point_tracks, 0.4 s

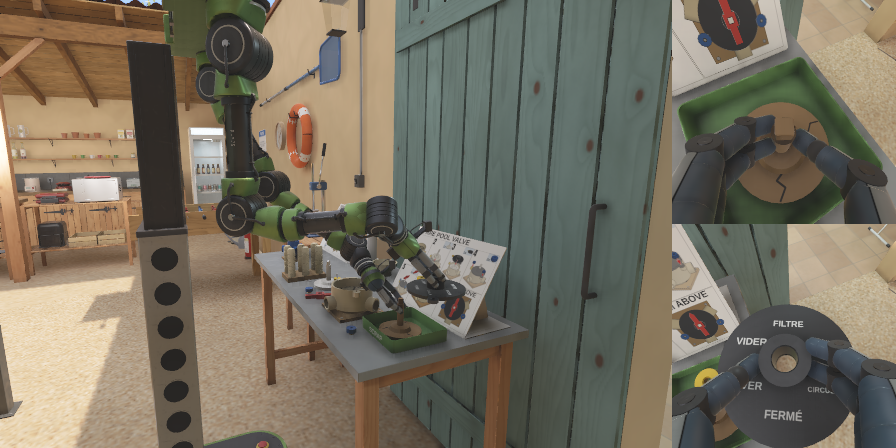R 248 134 950, 67 72 16, 7 16 -98, 36, tips 0 -26 145, 12 27 146, -12 27 146. L 191 253 1134, 66 75 0, -19 16 -97, 12, tips 0 15 145, 12 -14 146, -12 -14 146. Base. Camera 1329, -1 -99 -17
0: (402.4, 242.0, 0.930)
1: (429.3, 272.5, 0.978)
2: (436.5, 279.1, 0.922)
3: (0.000, -0.026, 0.145)
4: (0.012, 0.027, 0.146)
5: (-0.012, 0.027, 0.146)
10: (371.7, 276.9, 1.134)
11: (397.8, 308.6, 1.119)
12: (398.0, 304.6, 1.149)
13: (0.000, 0.015, 0.145)
14: (0.012, -0.014, 0.146)
15: (-0.012, -0.014, 0.146)
base: (0.000, 0.000, 0.000)

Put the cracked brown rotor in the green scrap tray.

0: (402.3, 241.7, 0.930)
1: (430.1, 273.1, 0.970)
2: (435.4, 278.0, 0.930)
3: (0.000, -0.010, 0.140)
4: (0.012, 0.013, 0.142)
5: (-0.012, 0.013, 0.143)
10: (371.7, 278.1, 1.135)
11: (397.8, 309.9, 1.119)
12: (398.0, 305.6, 1.151)
13: (0.000, 0.017, 0.145)
14: (0.012, -0.015, 0.146)
15: (-0.012, -0.016, 0.146)
